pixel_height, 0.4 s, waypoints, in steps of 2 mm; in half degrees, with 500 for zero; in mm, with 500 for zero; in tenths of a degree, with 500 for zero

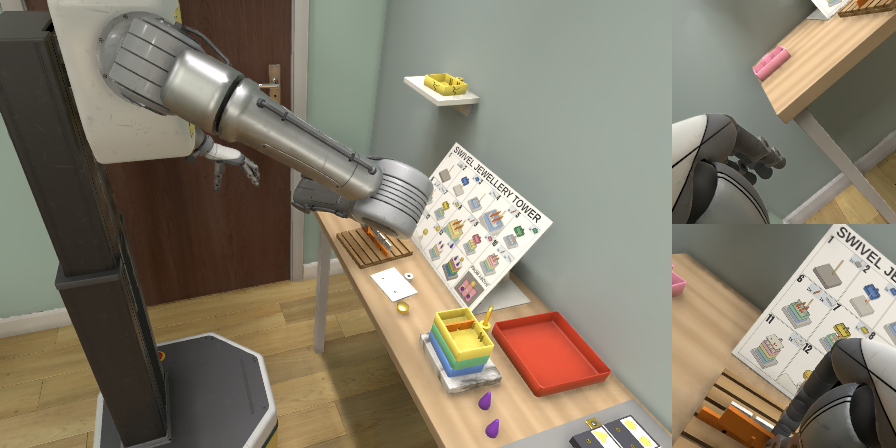R 121 666 945, 13 99 5, 92 -14 36, 0, tips 18 45 133, 18 58 135, 7 47 73, -11 44 64. L -266 717 1185, 11 99 9, -95 13 -28, 104, tips 9 10 133, 25 -112 135, 7 -113 135, -11 -113 131. Base. Camera 1550, 4 58 81, 100 -6 0

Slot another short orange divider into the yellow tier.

R379230468497551500500t506539477i509460473m500501495r500503496 L235184416 B500500500
